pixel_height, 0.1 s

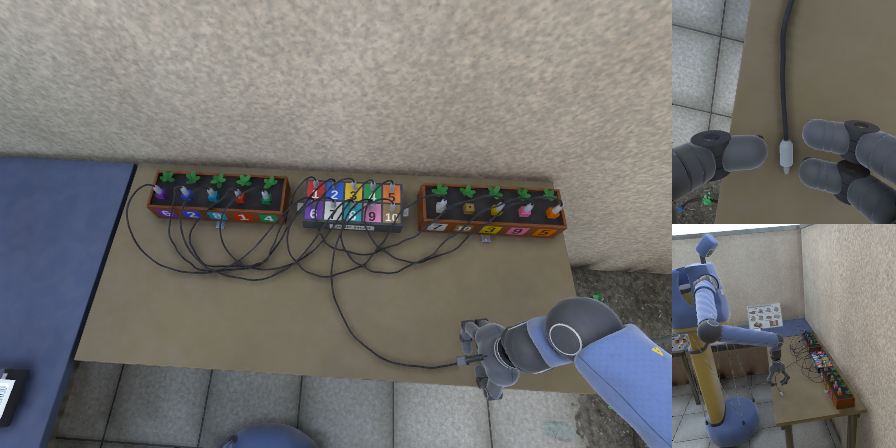R 300 866 53, 1 100 -1, -11 1 99, 23, tips 0 -23 159, 15 22 160, -15 22 160. Base. Camera 927, -1 91 41, 100 1 0

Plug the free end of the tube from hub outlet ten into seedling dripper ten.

R477357038501486500499t500499500i500500500m500501500 B500500500
